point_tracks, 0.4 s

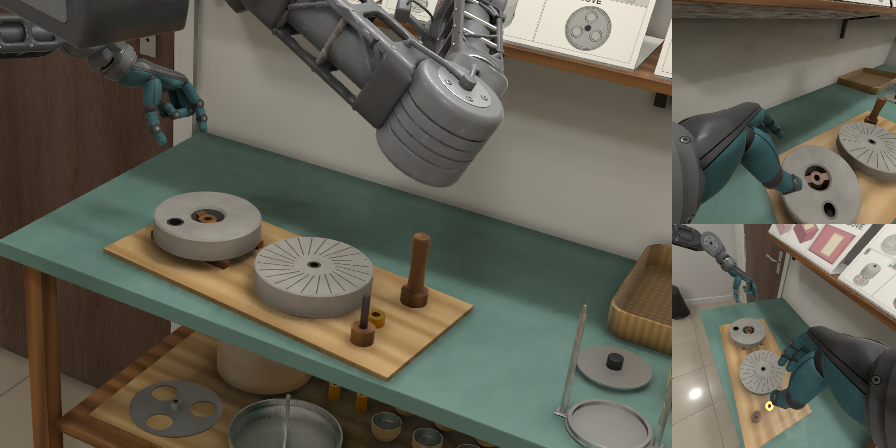R 71 -140 1548, -33 90 27, -19 -34 92, 39, tips 15 20 124, 24 74 125, 6 74 125, -10 40 66. L -257 -155 1862, 32 94 10, -73 31 -61, 45, tips 15 -5 125, 15 -88 126, 6 -44 74, -10 -40 66. Base. Camera 927, 8 -88 -46
0: (417.1, 39.7, 1.516)
1: (391.7, 127.7, 1.521)
2: (381.7, 116.6, 1.576)
3: (0.015, 0.020, 0.124)
4: (0.024, 0.074, 0.125)
5: (0.006, 0.074, 0.125)
6: (-0.010, 0.040, 0.066)
10: (156.5, 60.7, 1.849)
11: (164.5, 135.1, 1.842)
12: (196.4, 124.8, 1.882)
13: (0.015, -0.005, 0.125)
14: (0.015, -0.088, 0.126)
15: (0.006, -0.044, 0.074)
16: (-0.010, -0.040, 0.066)
base: (0.000, 0.000, 0.000)

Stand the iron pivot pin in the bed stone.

0: (416.8, 39.7, 1.516)
1: (391.5, 127.7, 1.521)
2: (381.5, 116.4, 1.576)
3: (0.015, 0.019, 0.124)
4: (0.024, 0.075, 0.125)
6: (-0.010, 0.040, 0.067)
10: (156.4, 60.8, 1.849)
11: (164.3, 135.2, 1.842)
12: (196.2, 125.0, 1.882)
13: (0.015, -0.005, 0.124)
base: (0.006, -0.019, 0.142)
